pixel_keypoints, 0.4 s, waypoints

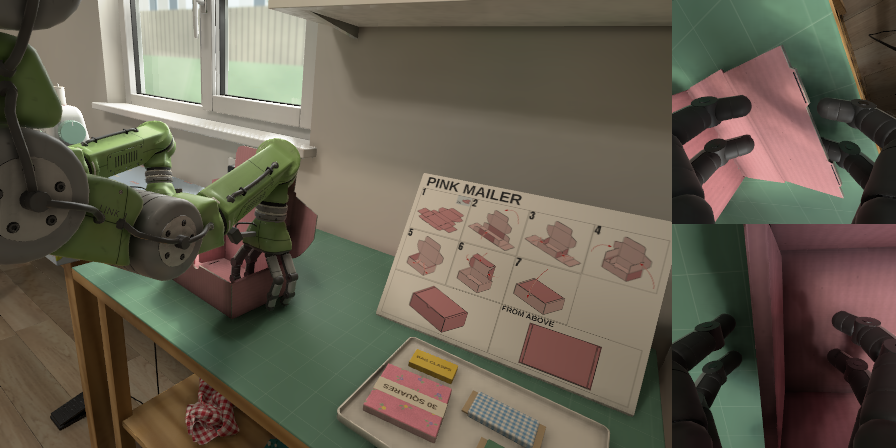R -148 134 766, -16 97 19, -78 -24 57, 79, tips 19 -48 146, 18 48 147, -18 48 146, -18 -48 147. L -409 51 936, 9 100 1, -41 3 91, 48, tips 18 32 131, 18 -32 130, -18 -32 131, -18 31 130. Base. Camera 417, 9 -94 -33

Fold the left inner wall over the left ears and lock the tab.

R430522509441624498405599504t500500500i500501500m500514501r500500500 L326456502333531494338528509t500496500i500506500m500506500r500499500 B500500500
